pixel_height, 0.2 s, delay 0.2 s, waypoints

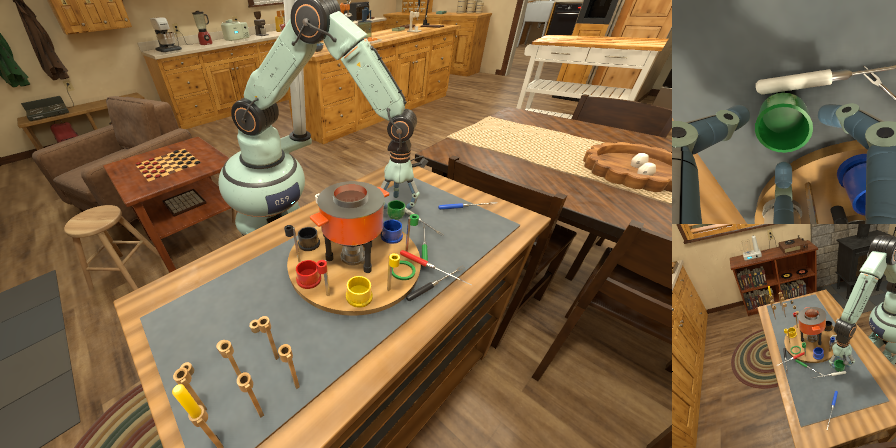R 163 574 855, -1 100 -1, -11 -1 -99, 70, tips 0 -43 147, 38 21 147, -37 21 147. Base. Camera 639, -4 61 79, 100 6 0

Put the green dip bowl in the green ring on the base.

R395205048500500500501t500500500i501501500m500500500 B500500500
